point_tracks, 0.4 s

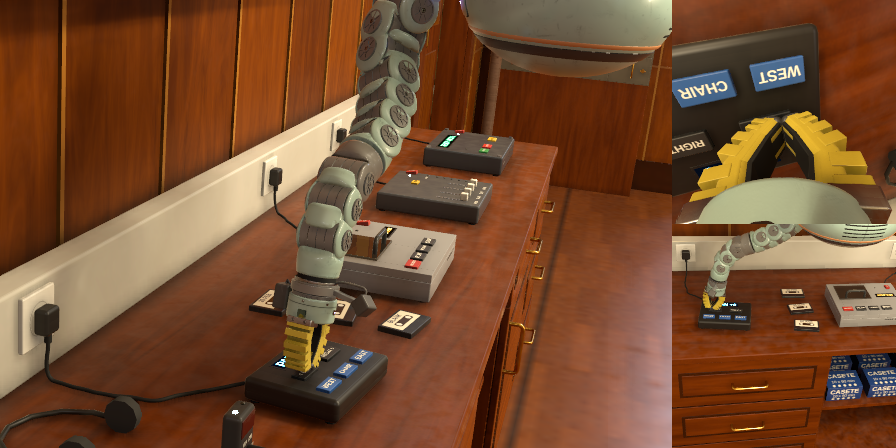R -49 198 1456, -17 98 9, -37 2 -93, 0. Camera 659, 9 -96 -28
0: (315.4, 279.3, 1.445)
1: (304.2, 359.5, 1.465)
2: (298.6, 361.5, 1.447)

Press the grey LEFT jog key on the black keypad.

0: (314.9, 287.3, 1.449)
1: (303.8, 367.2, 1.469)
2: (298.1, 369.4, 1.450)
